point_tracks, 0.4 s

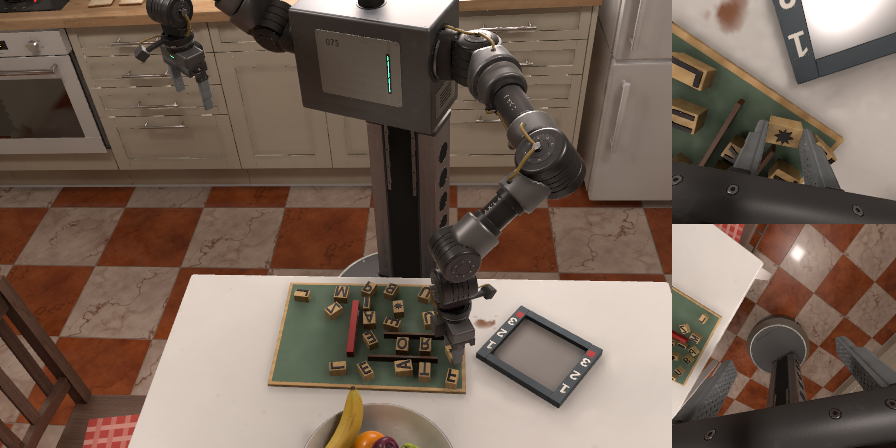R -324 -294 1594, 10 74 66, -66 -45 60, 110. L 247 265 1480, 11 74 67, 26 63 -74, 35. Camera 1999, -10 -74 -66
0: (179.3, 45.6, 1.514)
1: (208.2, 103.6, 1.555)
2: (177.6, 84.1, 1.633)
10: (452.7, 311.7, 1.400)
11: (457.4, 358.9, 1.459)
12: (447.5, 339.2, 1.500)

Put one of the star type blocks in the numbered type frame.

0: (179.4, 45.5, 1.514)
1: (208.2, 103.5, 1.555)
2: (177.6, 84.0, 1.633)
10: (457.7, 300.3, 1.379)
11: (460.5, 347.9, 1.441)
12: (453.6, 329.8, 1.477)
